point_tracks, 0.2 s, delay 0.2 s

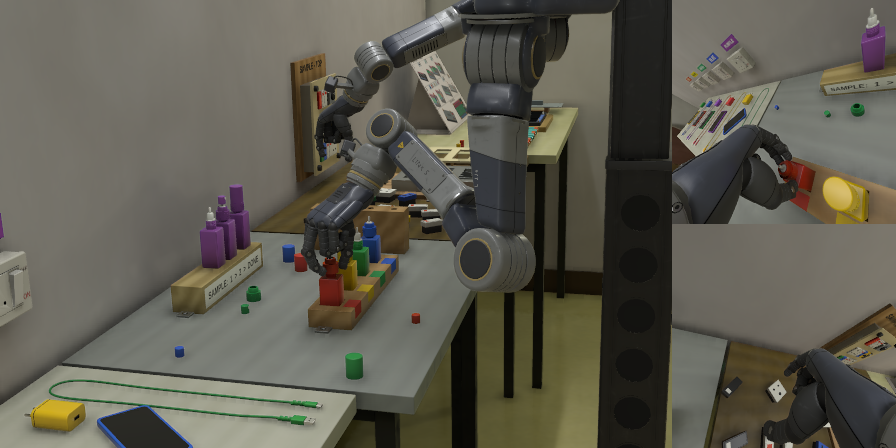R -2 -158 2149, 4 97 26, -69 -16 70, 47, tips 15 4 124, 15 89 125, 6 43 74, -10 40 66, -22 39 60. L -8 66 1591, 3 96 28, 88 -16 45, 27, tips 15 -25 125, 24 -67 126, 6 -68 125, -10 -41 66, -21 -39 60. Base. Camera 576, -4 -96 -26
0: (332.0, 99.2, 2.118)
1: (344.4, 154.3, 2.126)
2: (323.7, 151.1, 2.173)
3: (0.015, 0.004, 0.124)
4: (0.015, 0.089, 0.125)
5: (0.006, 0.043, 0.074)
6: (-0.010, 0.040, 0.066)
7: (-0.022, 0.039, 0.060)
10: (327.5, 192.7, 1.557)
11: (342.4, 260.2, 1.601)
12: (317.3, 265.3, 1.580)
13: (0.015, -0.025, 0.125)
14: (0.024, -0.067, 0.126)
15: (0.006, -0.068, 0.125)
16: (-0.010, -0.041, 0.066)
17: (-0.021, -0.039, 0.060)
base: (0.000, 0.000, 0.000)

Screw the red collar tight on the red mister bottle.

0: (332.0, 99.2, 2.118)
1: (344.3, 154.3, 2.126)
2: (323.7, 151.1, 2.172)
3: (0.015, 0.005, 0.124)
5: (0.006, 0.043, 0.075)
7: (-0.021, 0.039, 0.060)
10: (327.3, 192.8, 1.557)
11: (341.1, 260.4, 1.601)
12: (318.8, 264.9, 1.582)
13: (0.015, -0.026, 0.124)
14: (0.024, -0.065, 0.125)
15: (0.006, -0.063, 0.125)
16: (-0.010, -0.040, 0.066)
17: (-0.020, -0.039, 0.060)
